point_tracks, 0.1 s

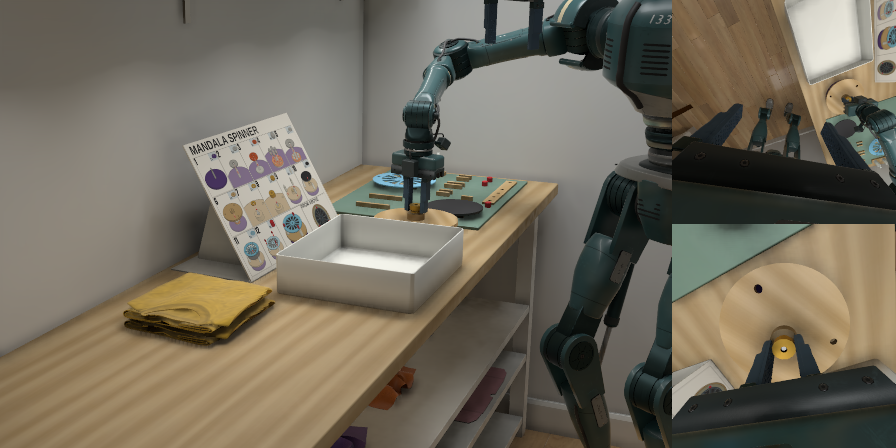R 181 -40 2268, -1 96 29, 83 17 -53, 29. L 326 -342 1870, 0 96 28, -52 -24 82, 110. Base. Camera 668, 0 -96 -28
0: (417.1, 153.2, 2.234)
1: (405.8, 203.5, 2.281)
2: (424.7, 207.0, 2.255)
10: (513.8, -27.5, 1.837)
11: (487.9, 35.9, 1.924)
12: (534.2, 42.2, 1.817)
base: (0.000, 0.000, 0.000)

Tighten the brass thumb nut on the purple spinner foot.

0: (417.1, 153.1, 2.234)
1: (411.4, 204.4, 2.274)
2: (419.0, 206.0, 2.263)
10: (513.8, -27.6, 1.837)
11: (487.9, 35.9, 1.924)
12: (534.2, 42.1, 1.817)
